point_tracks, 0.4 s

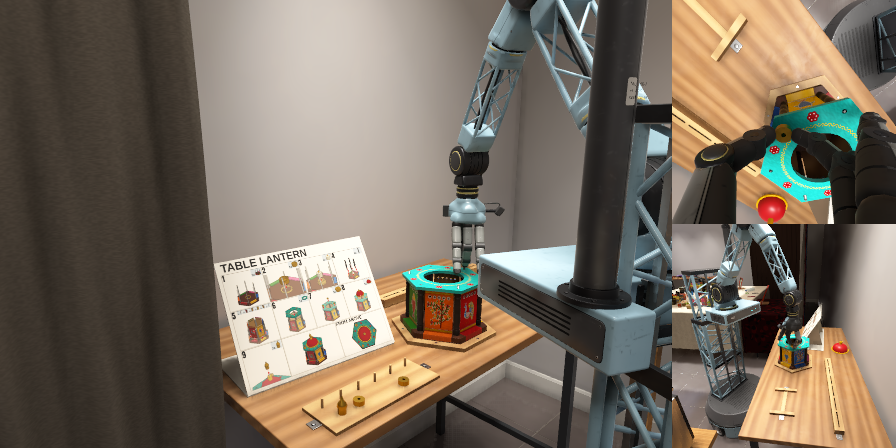R 368 96 1349, 2 98 21, -15 21 -97, 19, tips 0 -23 175, 30 106 172, 0 19 177, -30 102 174. Base. Camera 1377, -2 -98 -21
0: (465.3, 215.6, 1.324)
1: (462.7, 254.7, 1.368)
2: (464.3, 258.6, 1.331)
3: (0.000, -0.023, 0.175)
4: (0.030, 0.106, 0.172)
5: (0.000, 0.019, 0.177)
6: (-0.030, 0.102, 0.174)
base: (0.000, 0.000, 0.000)

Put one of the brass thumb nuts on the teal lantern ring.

0: (465.0, 216.4, 1.324)
1: (462.7, 256.2, 1.362)
2: (463.7, 258.6, 1.338)
3: (0.000, -0.017, 0.173)
4: (0.030, 0.108, 0.170)
5: (0.000, 0.010, 0.174)
6: (-0.030, 0.107, 0.170)
